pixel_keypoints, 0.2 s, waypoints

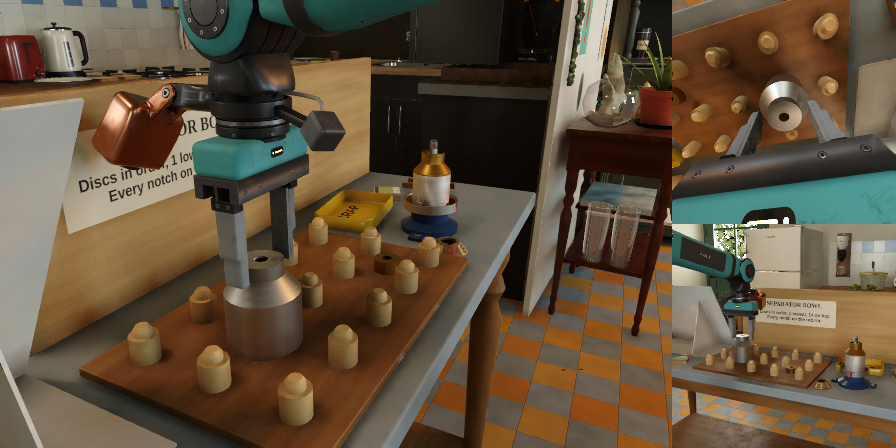R -72 34 502, 1 94 35, -47 31 -83, 64. Camera 306, -1 -94 -35

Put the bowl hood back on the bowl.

R417364500438538469411564535
